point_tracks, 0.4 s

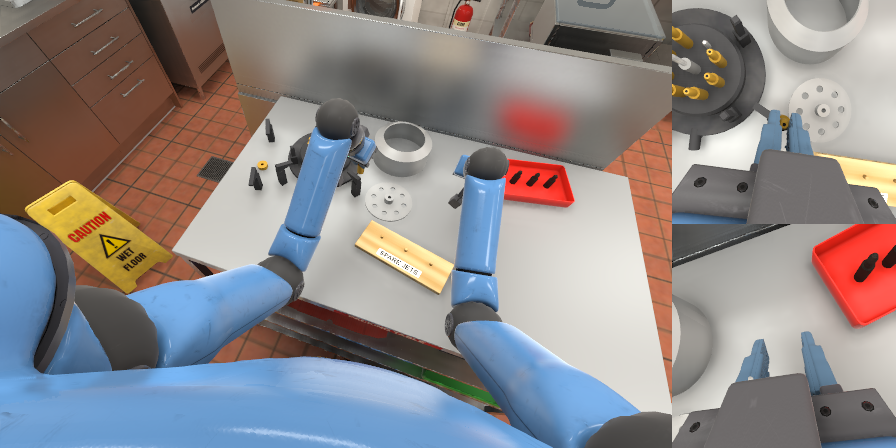R 369 -136 816, 29 -8 95, 89 40 -23, 39. L 62 -159 744, 27 11 96, 83 47 -29, 11. Base. Camera 1606, 0 -51 -86
0: (476.9, 169.7, 0.701)
1: (459.0, 169.7, 0.822)
2: (480.2, 177.4, 0.809)
10: (349.3, 141.5, 0.630)
11: (365.2, 162.0, 0.740)
12: (354.6, 156.9, 0.749)
base: (0.000, 0.000, 0.000)

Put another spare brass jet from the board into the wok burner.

0: (436.0, 173.5, 0.695)
1: (423.3, 175.4, 0.817)
2: (444.0, 183.5, 0.804)
10: (334.6, 107.2, 0.665)
11: (348.6, 129.5, 0.779)
12: (341.8, 127.0, 0.784)
